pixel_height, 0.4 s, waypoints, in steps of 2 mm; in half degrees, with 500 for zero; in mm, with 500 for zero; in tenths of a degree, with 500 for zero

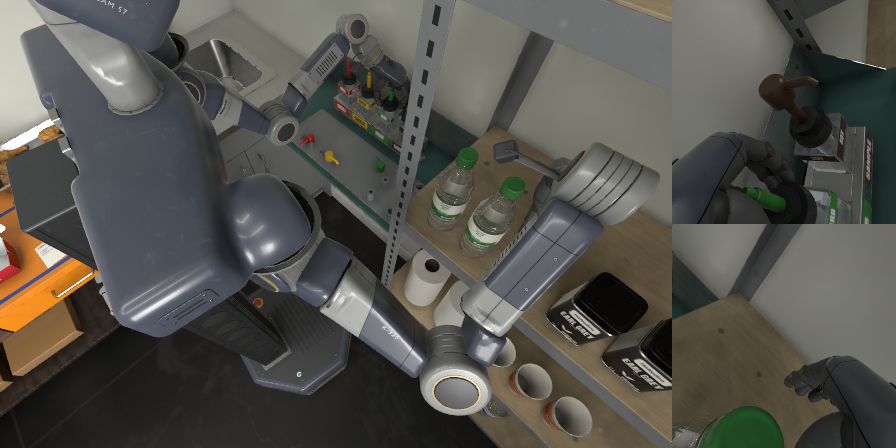R 314 513 309, 0 100 0, 58 0 81, 96, tips 15 -12 123, 21 106 124, 4 106 125, -13 107 122, -28 104 102. L 114 703 798, -1 100 0, -99 -1 17, 46, tips 15 -16 124, 24 -77 125, 6 -78 125, -10 -42 57, -22 -42 51. Base. Camera 1744, -6 87 49, 100 7 0

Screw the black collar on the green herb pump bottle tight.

R536205615500501500500 L390101521500406500501t500501500i500500500m500500500r500501506l500502506 B500500500
